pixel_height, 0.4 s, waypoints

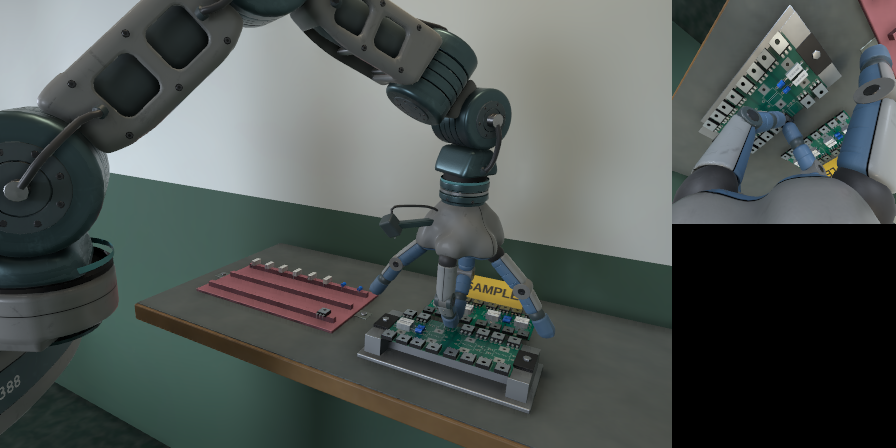R 169 282 581, 3 100 6, 51 -7 86, 2, tips 0 -11 157, 116 0 144, 0 10 157, -115 0 145. Base. Camera 341, 1 27 96, 100 -3 0

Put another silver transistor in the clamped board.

R453313056500500500498t500503499i500500500m500497498r500500500 B500500500
